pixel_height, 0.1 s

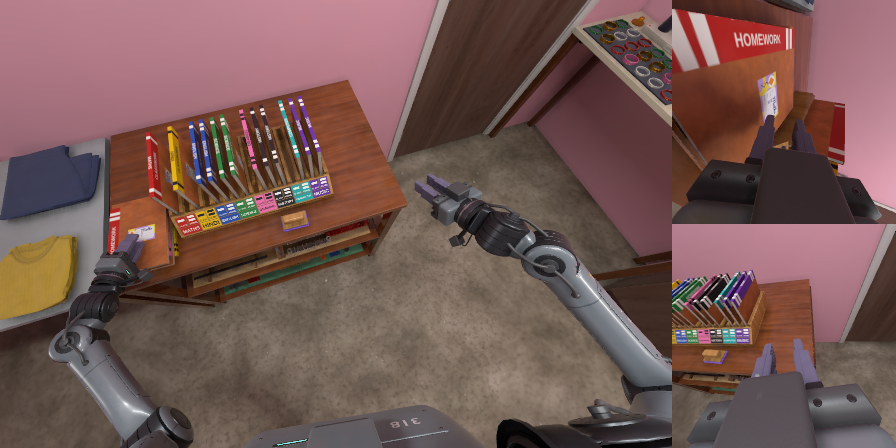R 224 533 315, -44 43 79, 87 0 49, 28. L -600 697 213, -13 39 91, 10 -91 41, 28. Base. Camera 789, 0 93 36, 100 0 0

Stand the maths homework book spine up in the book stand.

R424183256 L128243082505495487500 B500500500
